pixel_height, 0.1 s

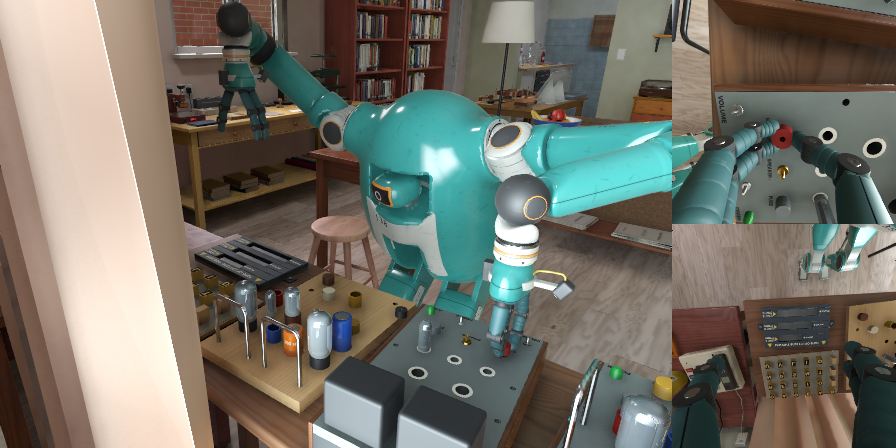R -218 199 1118, 0 100 0, 75 0 -66, 126, tips 0 -75 146, 12 74 147, -12 74 147. L 262 441 631, 2 100 0, -59 1 -81, 10, tips 0 15 144, 12 -13 146, -12 -12 146. Base. Camera 520, 0 36 93, 100 -1 0

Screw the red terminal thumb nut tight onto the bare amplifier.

R240128321 L502342080499551500490t500471483i500525488m500524487 B500500500
